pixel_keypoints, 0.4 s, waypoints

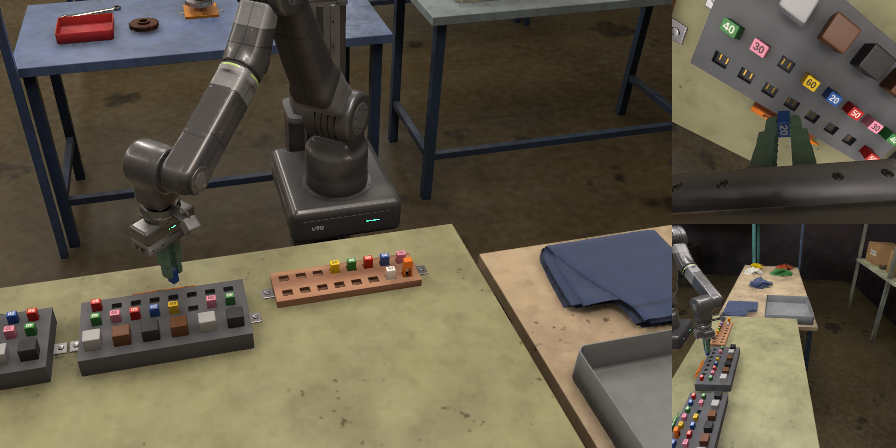R -299 81 1346, 1 80 60, -63 47 -62, 12. Base. Camera 971, 0 -80 -60

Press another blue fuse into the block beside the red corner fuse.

R277509491292581490290593493 B500500500
